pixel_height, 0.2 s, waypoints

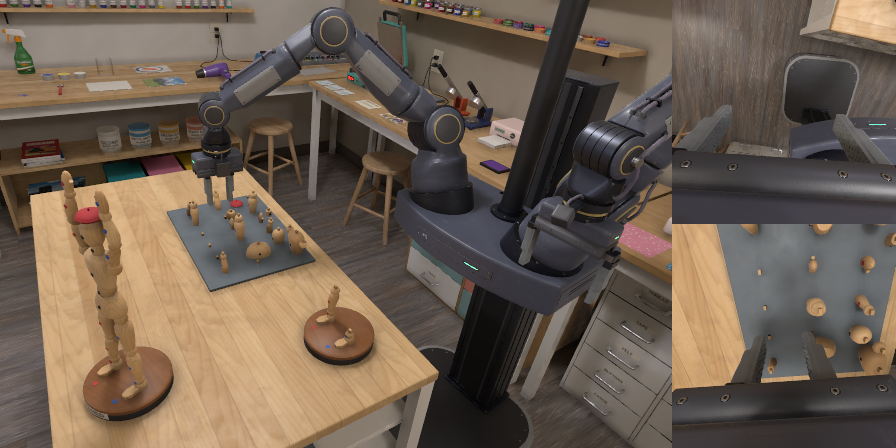R -251 557 1008, 0 100 0, 86 0 52, 39. L 401 441 604, 0 100 0, -60 0 80, 110. Base. Camera 707, 4 52 85, 100 -7 0

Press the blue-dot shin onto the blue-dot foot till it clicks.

R207191143500500500500 L556274266 B500500500
